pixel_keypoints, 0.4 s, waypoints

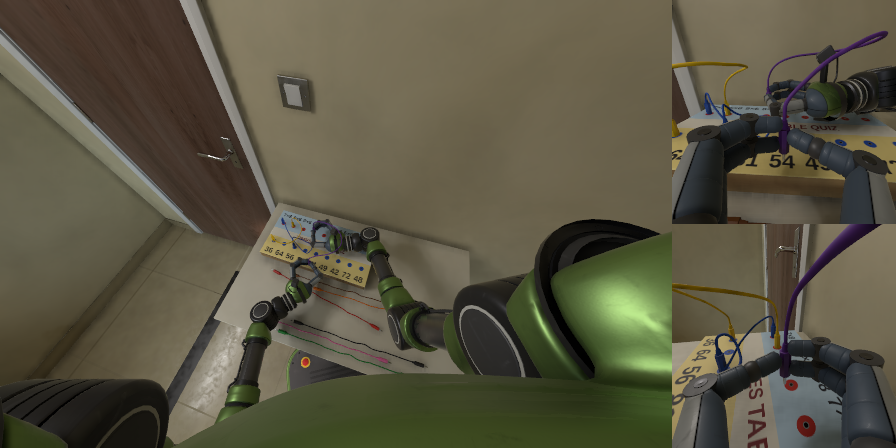R -95 19 900, -83 -43 34, 54 -77 34, 5, tips 0 -10 128, 12 12 130, -12 12 130. L -96 135 824, 28 -80 53, 96 28 -9, 5, tips 0 12 127, 12 -10 130, -12 -10 130. Base. Camera 859, 0 -54 -84

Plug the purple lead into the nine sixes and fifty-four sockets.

R490519523466500525467497521t500507496i500494496m500494497 L467581542479538539476537538t500493497i500506497m500506497 B500500500
